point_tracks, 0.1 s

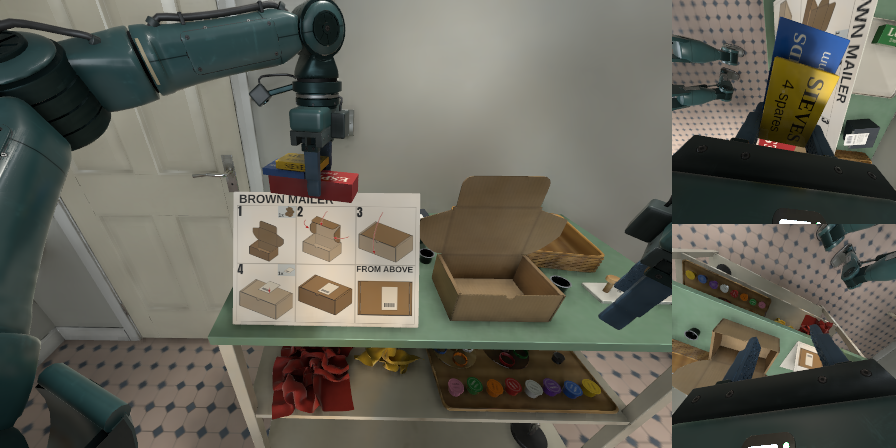R 343 89 314, -9 79 60, -79 31 -53, 70. L -27 -72 450, -1 86 52, 26 -50 83, 49. Base. Camera 508, 0 -86 -51
0: (721.5, 217.0, 0.242)
1: (630.3, 281.9, 0.338)
2: (614.5, 317.3, 0.290)
10: (316.9, 104.0, 0.388)
11: (324.9, 173.8, 0.479)
12: (312.2, 188.7, 0.422)
base: (0.000, 0.000, 0.000)

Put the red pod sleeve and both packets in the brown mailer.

0: (722.4, 216.9, 0.241)
1: (630.7, 281.9, 0.338)
2: (615.0, 317.3, 0.290)
10: (316.9, 103.8, 0.388)
11: (324.3, 174.4, 0.475)
12: (313.1, 187.5, 0.425)
base: (0.002, -0.005, 0.005)
